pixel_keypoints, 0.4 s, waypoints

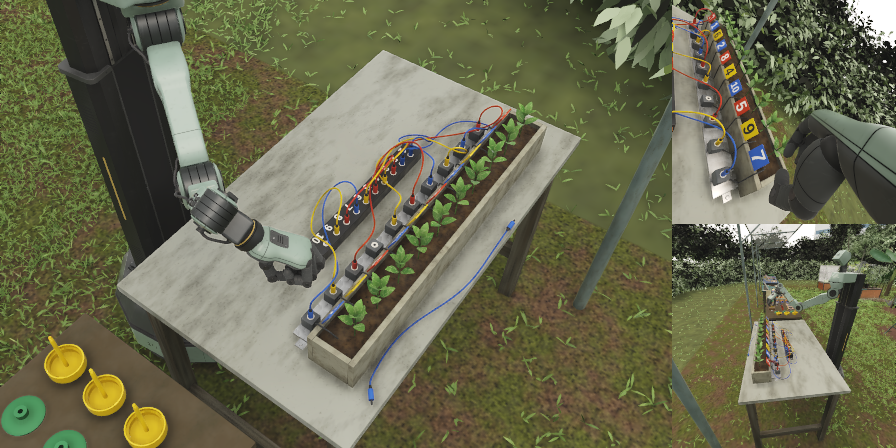R -85 118 1474, 8 72 69, 100 -8 -4, 11, tips 22 35 128, 24 77 130, 8 52 89, -13 49 80. Base. Camera 2270, 0 -63 -77

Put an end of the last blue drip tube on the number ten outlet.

R453525500454585500465583500t500500499i500500500m500500500r500500500 B593498470
